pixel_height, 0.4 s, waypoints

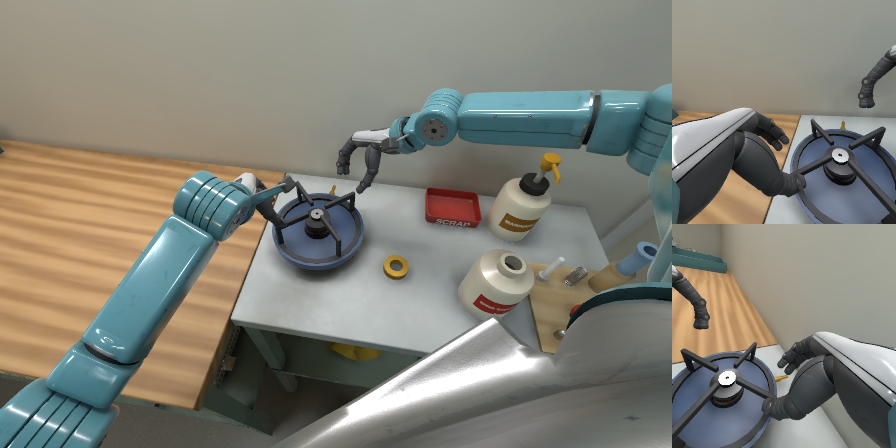R 34 453 478, -34 92 -20, -51 0 86, 50, tips 15 14 124, 23 79 125, 6 79 125. L -120 453 387, 36 91 21, 51 0 -86, 51, tips 15 -14 124, 21 -80 125, 4 -80 126. Base. Head -28 52. Camera 607, 0 79 62, 100 0 0

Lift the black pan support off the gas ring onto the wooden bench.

R346189126500501500476t500511500i500488500m500488500 L282217125500499500476t500490500i500511500m500511500 B500500500
